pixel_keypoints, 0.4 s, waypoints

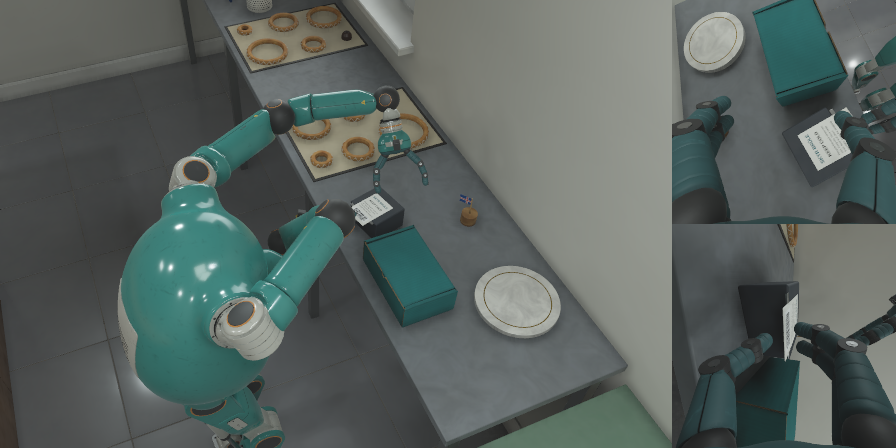R 34 -16 1971, 77 -27 58, 20 -76 -62, 25, tips 0 -22 146, 12 19 147, -12 21 147. L 180 -111 1902, 19 96 20, -98 18 7, 115, tips 0 66 146, 12 -66 147, -12 -66 147. Base. Camera 1548, 1 -66 -75

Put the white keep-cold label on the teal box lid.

R483504504514493501516481506t500508500i500491500m500492500 L556375500539446500589432500t500500500i500500500m500500501 B500500500
